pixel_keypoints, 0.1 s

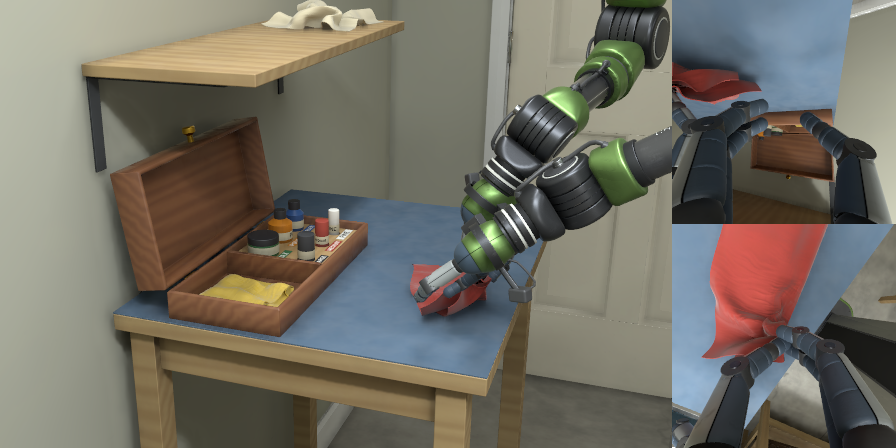R 228 68 1294, 2 84 54, 95 -19 26, 0, tips 0 -1 145, 12 0 147, -12 7 148. L 138 89 1171, -49 50 71, -71 24 -66, 35, tips 0 27 145, 12 -25 147, -12 -25 147. Base. Camera 559, 0 -94 -33

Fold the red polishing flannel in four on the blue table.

R663479507651579507663575507t500512494i500489495m500485494 L652531500585604499611585501t500499500i500500500m500500500
